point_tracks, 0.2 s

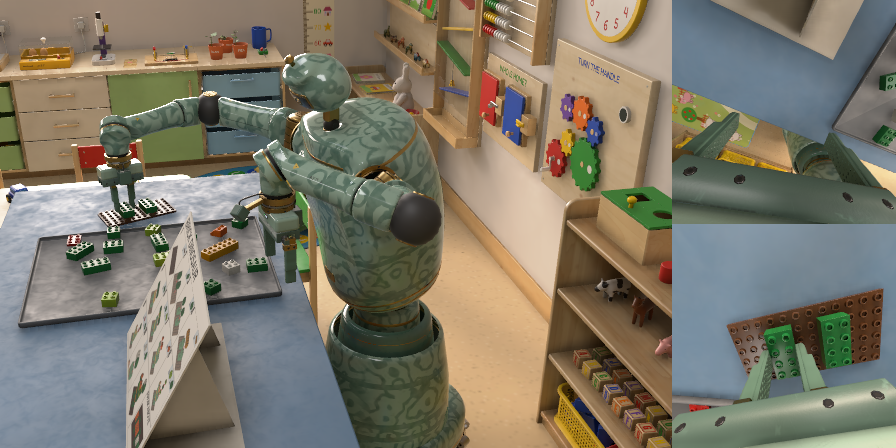R -575 -50 2119, 1 90 43, 84 -23 48, 31. L -111 77 1543, 0 90 43, -39 -39 83, 110. Base. Camera 893, 0 -90 -43
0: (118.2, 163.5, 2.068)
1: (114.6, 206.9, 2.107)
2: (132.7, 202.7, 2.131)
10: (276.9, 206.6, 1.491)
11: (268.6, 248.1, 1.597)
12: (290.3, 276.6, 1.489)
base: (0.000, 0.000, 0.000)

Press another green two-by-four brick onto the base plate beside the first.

0: (118.8, 164.3, 2.070)
1: (120.7, 206.3, 2.116)
2: (127.8, 204.7, 2.126)
